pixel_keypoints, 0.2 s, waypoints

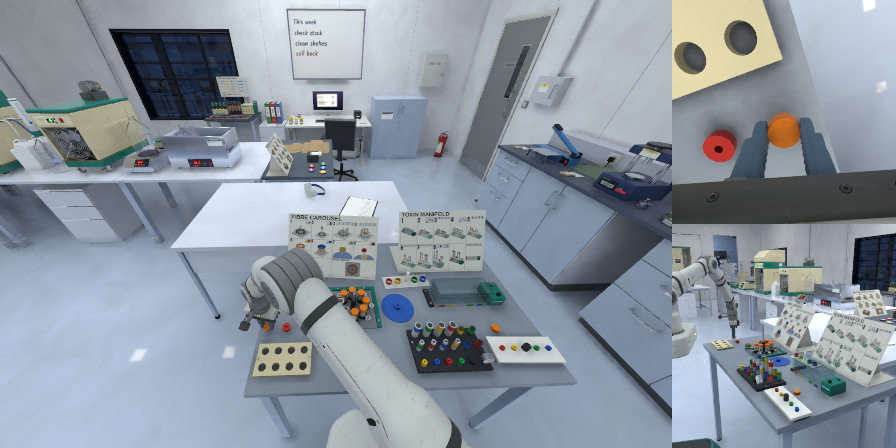R -261 387 855, 0 80 60, -98 -13 18, 28. Base. Camera 857, 0 -80 -60

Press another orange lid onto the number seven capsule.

R434609491444641490434638487 B500500500
